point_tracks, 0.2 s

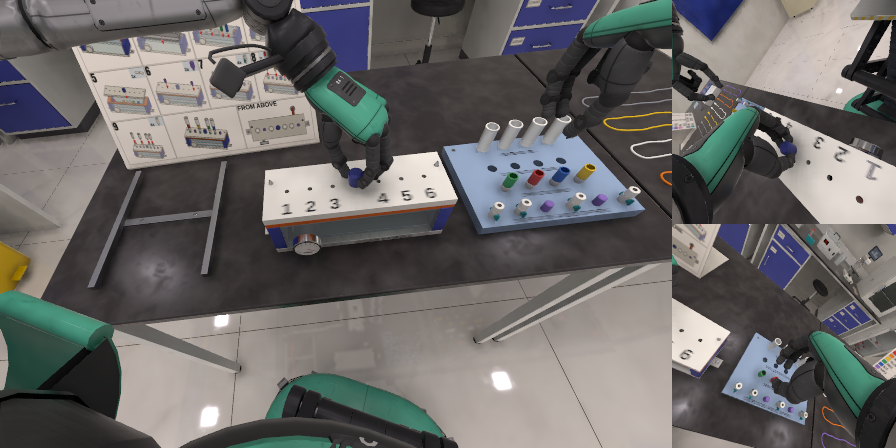R 274 -128 331, 6 56 82, -4 -82 57, 23, tips 15 28 124, 23 66 125, 6 66 125, -10 40 66, -21 40 60. L 29 -73 405, 8 57 82, -89 -33 32, 14, tips 15 -31 124, 24 -60 125, 6 -59 125, -10 -42 56, -22 -42 51. Base. Head 17 46. Camera 1231, -5 -56 -83
0: (654.0, -10.9, 0.232)
1: (574.4, 126.8, 0.319)
2: (556.1, 105.2, 0.343)
3: (0.015, 0.028, 0.124)
4: (0.023, 0.066, 0.125)
5: (0.006, 0.066, 0.125)
6: (-0.010, 0.040, 0.066)
7: (-0.021, 0.040, 0.060)
10: (352.5, 95.0, 0.306)
11: (344.5, 169.7, 0.410)
12: (365.8, 176.1, 0.399)
13: (0.015, -0.031, 0.124)
14: (0.024, -0.060, 0.125)
15: (0.006, -0.059, 0.125)
16: (-0.010, -0.042, 0.056)
17: (-0.022, -0.042, 0.051)
base: (0.000, 0.000, 0.000)
head: (0.300, 0.800)

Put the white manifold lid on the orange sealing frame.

0: (654.7, -11.1, 0.232)
1: (574.9, 126.9, 0.319)
2: (556.4, 105.1, 0.343)
5: (0.007, 0.067, 0.125)
6: (-0.010, 0.041, 0.065)
7: (-0.022, 0.039, 0.059)
10: (352.5, 95.7, 0.306)
11: (344.2, 170.2, 0.410)
12: (366.2, 176.8, 0.399)
13: (0.015, -0.029, 0.124)
14: (0.024, -0.061, 0.125)
15: (0.006, -0.060, 0.125)
16: (-0.011, -0.042, 0.057)
17: (-0.021, -0.042, 0.051)
